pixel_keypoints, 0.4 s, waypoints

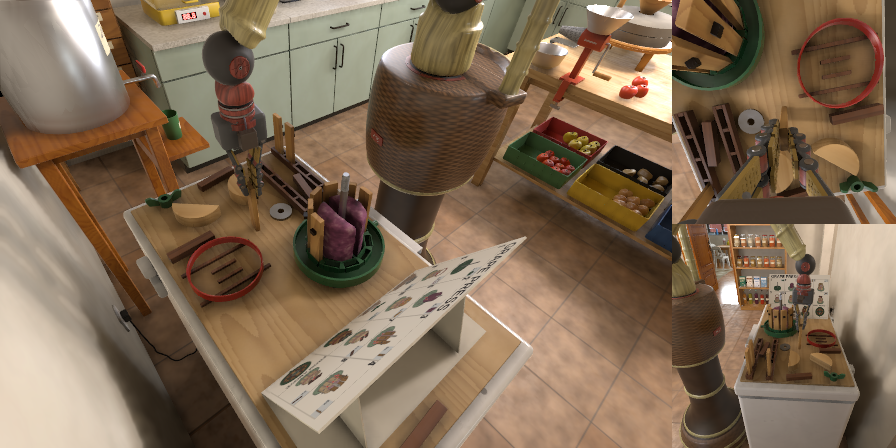R -193 -86 779, -6 67 74, -84 36 -40, 12. Base. Camera 674, 6 -68 -73

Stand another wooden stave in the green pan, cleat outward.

R406369495418436493409441498 B500500500
